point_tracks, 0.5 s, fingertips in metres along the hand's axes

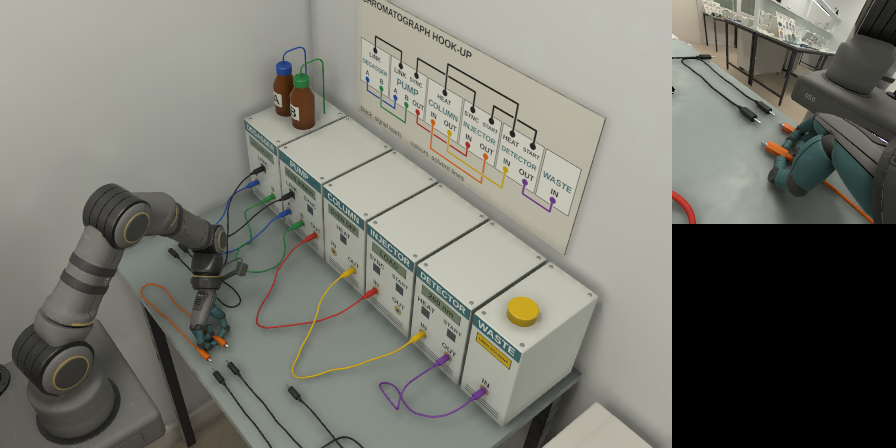R -242 247 1446, 39 82 41, -57 57 -59, 3, tips 15 28 89, 15 49 91, 6 37 59. Base. Camera 1163, -1 -73 -68
0: (190.6, 296.9, 1.397)
1: (221.9, 338.6, 1.453)
2: (214.6, 345.8, 1.439)
3 thumb: (0.015, 0.028, 0.089)
4 index: (0.015, 0.049, 0.091)
5 middle: (0.006, 0.037, 0.059)
base: (0.000, 0.000, 0.000)

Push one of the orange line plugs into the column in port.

0: (187.9, 286.1, 1.375)
1: (219.5, 329.2, 1.429)
2: (212.9, 335.6, 1.417)
3 thumb: (0.015, 0.030, 0.089)
4 index: (0.016, 0.047, 0.090)
5 middle: (0.006, 0.037, 0.056)
